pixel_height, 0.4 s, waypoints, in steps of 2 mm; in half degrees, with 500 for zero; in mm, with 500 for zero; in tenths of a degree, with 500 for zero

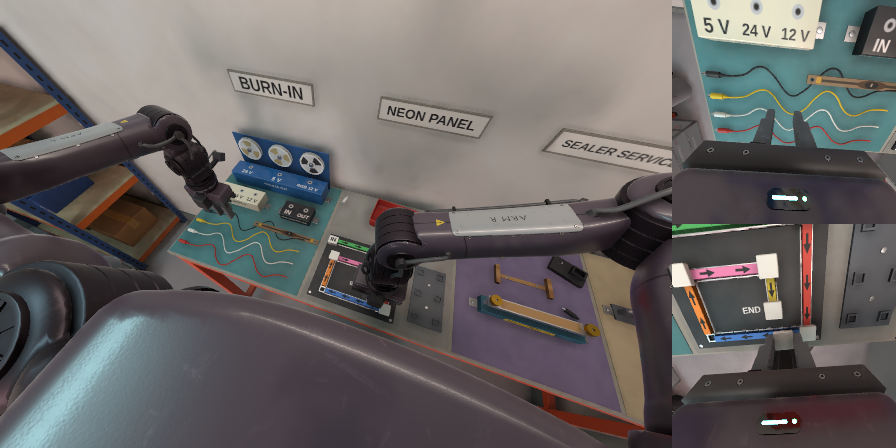R 96 583 154, 0 100 0, 95 0 -32, 27. L -335 553 396, 0 100 0, 95 0 -32, 26. Base. Camera 1475, 0 84 54, 100 0 0

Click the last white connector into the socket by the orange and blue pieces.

R331284446500500500490 L225212462500500500500 B500500500
